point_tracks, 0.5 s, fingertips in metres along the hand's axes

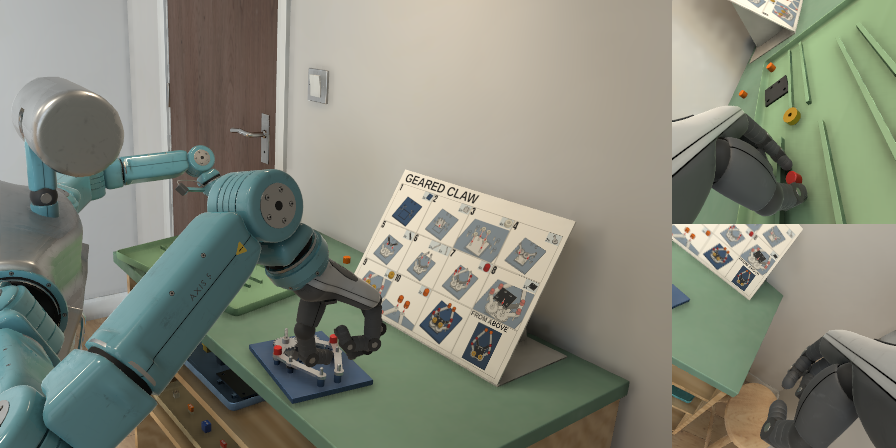R 4 155 734, -4 95 30, 90 -10 43, 8, tips 18 30 107, 18 63 108, 6 43 74. L -251 49 1659, -4 95 30, -96 -13 27, 10, tips 15 -29 124, 15 -65 125, 7 -44 75. Base. Camera 574, 5 -95 -30
0: (343.8, 261.5, 0.698)
1: (327.3, 366.0, 0.728)
2: (350.1, 361.2, 0.740)
3 thumb: (0.018, 0.030, 0.107)
4 index: (0.018, 0.063, 0.108)
5 middle: (0.006, 0.043, 0.074)
10: (234.0, 196.3, 1.622)
11: (228.6, 242.0, 1.663)
12: (239.6, 243.7, 1.655)
13 thumb: (0.015, -0.029, 0.124)
14 index: (0.015, -0.065, 0.125)
15 middle: (0.007, -0.044, 0.075)
base: (0.000, 0.000, 0.000)

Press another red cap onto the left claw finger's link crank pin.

0: (343.8, 261.2, 0.698)
1: (327.3, 365.7, 0.728)
2: (350.0, 361.0, 0.740)
10: (234.0, 196.7, 1.623)
11: (230.5, 242.7, 1.662)
12: (237.9, 243.8, 1.657)
13 thumb: (0.015, -0.038, 0.125)
14 index: (0.016, -0.058, 0.126)
